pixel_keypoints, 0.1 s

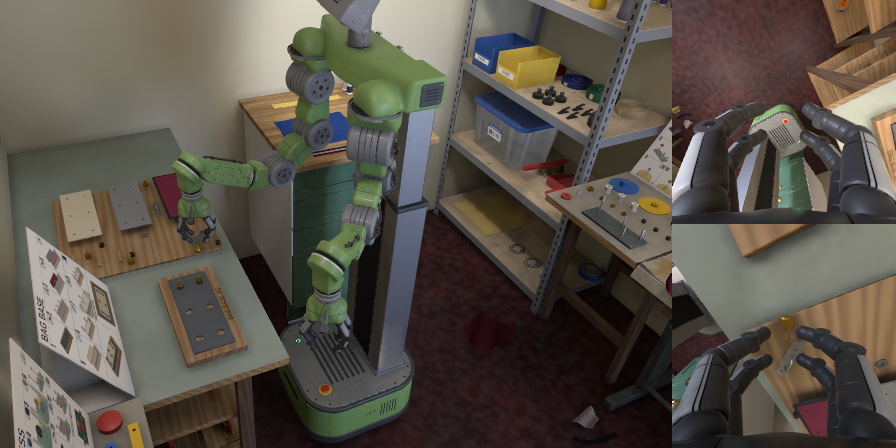R -425 34 1834, -5 76 64, -100 2 -10, 27, tips 18 -22 147, 18 22 147, -18 22 147, -18 -22 147. L -26 282 1433, -5 80 60, -99 -10 6, 40, tips 18 28 147, 18 -28 146, -18 -28 146, -18 28 146. Base. Camera 2031, 4 -80 -60

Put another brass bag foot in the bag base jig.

R358472502368517502355516502t500500500i500500500m500500500r500500500 L490619500475670500502675500i500500500m500500500r500500500 B500500500
